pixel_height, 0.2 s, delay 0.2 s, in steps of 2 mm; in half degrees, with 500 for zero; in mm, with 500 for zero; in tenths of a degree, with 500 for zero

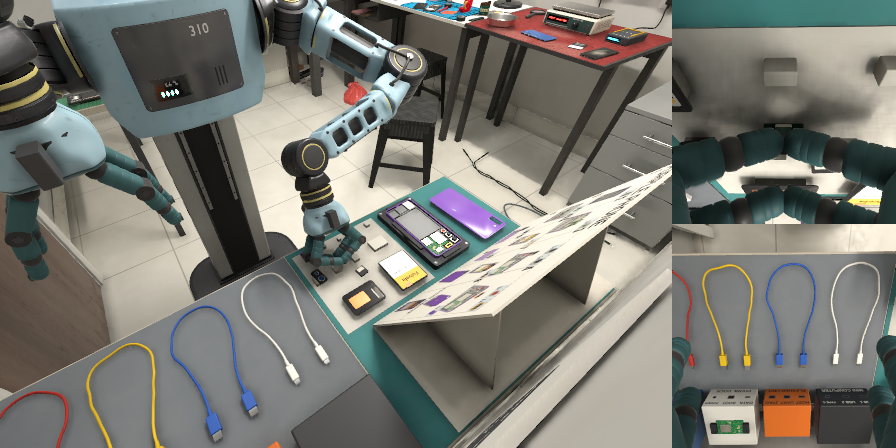R -255 250 245, 0 100 0, 83 0 56, 112, tips 19 -66 131, 19 66 131, -19 66 131, -19 -66 131. L -7 525 400, 27 86 -44, 85 1 53, 0, tips 19 7 109, 19 -8 109, -19 -6 108, -19 6 108. Base. Camera 1297, -2 71 70, 100 3 0

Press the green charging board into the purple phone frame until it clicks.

R105228523500500500500 L340259394501500501500t500495496i500508494m500505497r500495497 B500500500
